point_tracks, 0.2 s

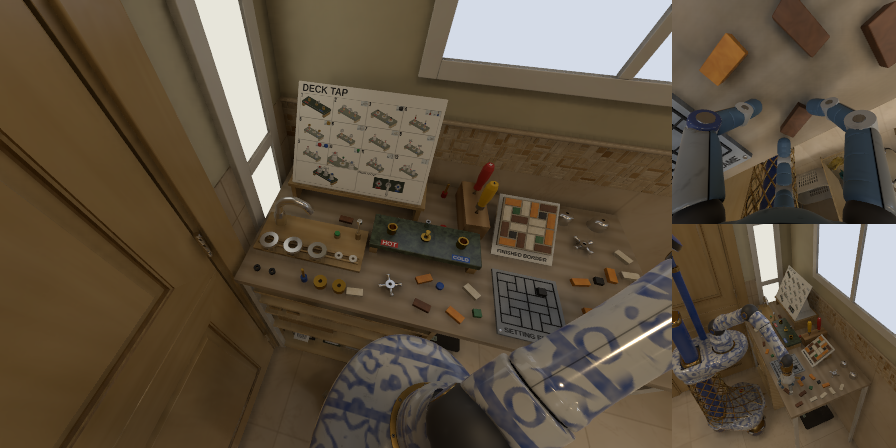R 679 298 688, -1 60 80, 17 79 -59, 58, tips 0 -37 146, 32 19 146, -32 19 146. Base. Camera 750, 0 -60 -80
0: (656.3, 329.7, 0.592)
1: (599.7, 328.3, 0.711)
2: (623.6, 361.4, 0.665)
3: (0.000, -0.037, 0.146)
4: (0.032, 0.019, 0.146)
5: (-0.032, 0.019, 0.146)
base: (0.000, 0.000, 0.000)

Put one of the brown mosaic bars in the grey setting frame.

0: (656.2, 329.7, 0.592)
1: (600.6, 329.4, 0.709)
2: (622.7, 360.0, 0.667)
3: (0.000, -0.032, 0.146)
4: (0.028, 0.016, 0.146)
5: (-0.028, 0.016, 0.146)
base: (0.000, 0.000, 0.001)
